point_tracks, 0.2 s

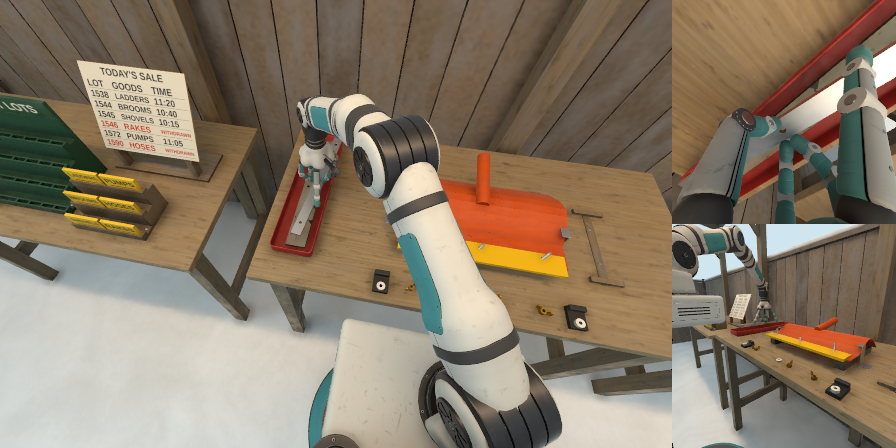R -57 -148 977, -1 53 85, -95 -26 16, 19, tips 0 -19 145, 100 -32 140, 8 15 144, -7 15 144, -90 -29 144. Base. Camera 832, 0 -53 -85
0: (315.4, 149.2, 0.875)
1: (323.0, 178.2, 0.974)
2: (311.5, 175.3, 0.980)
3: (0.000, -0.019, 0.145)
4: (0.100, -0.032, 0.140)
5: (0.008, 0.015, 0.144)
6: (-0.007, 0.015, 0.144)
7: (-0.090, -0.029, 0.144)
base: (0.000, 0.000, 0.000)

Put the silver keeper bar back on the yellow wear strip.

0: (332.2, 150.8, 0.849)
1: (335.8, 180.5, 0.947)
2: (328.9, 177.9, 0.953)
3: (0.000, -0.002, 0.135)
5: (0.002, 0.004, 0.137)
6: (-0.002, 0.002, 0.136)
7: (-0.089, -0.029, 0.145)
